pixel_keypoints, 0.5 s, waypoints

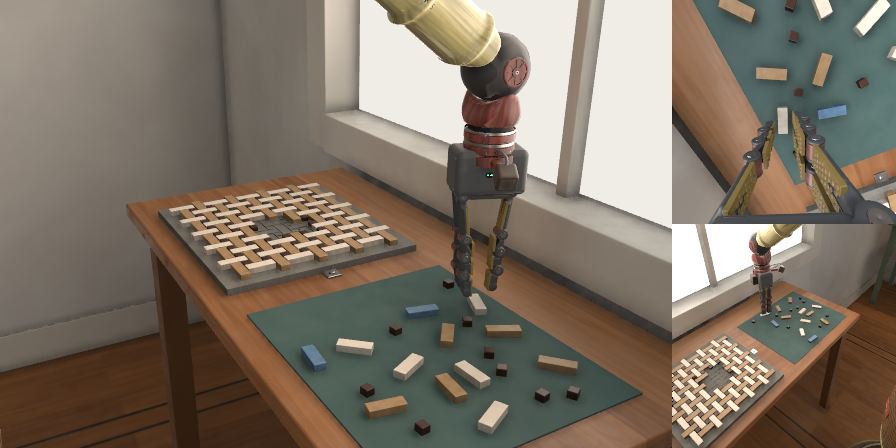R 191 69 947, 0 93 37, -99 4 -10, 25. Camera 469, 0 -93 -38

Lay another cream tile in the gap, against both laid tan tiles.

R646476509655597508623599509
